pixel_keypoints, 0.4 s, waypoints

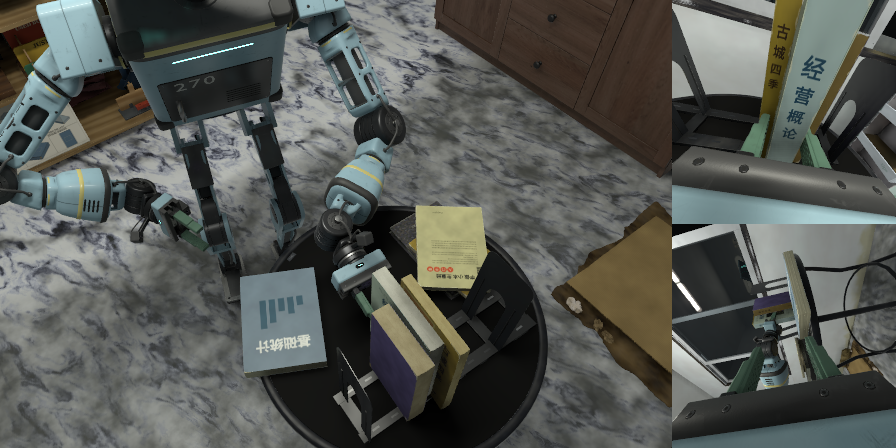R -313 30 1286, 80 47 -38, 2 61 79, 58. L 99 177 1089, 50 79 -35, -86 42 -29, 40. Base. Camera 1100, -3 -60 -80

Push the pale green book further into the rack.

R328482500 L515554511533638513558618513 B500500500
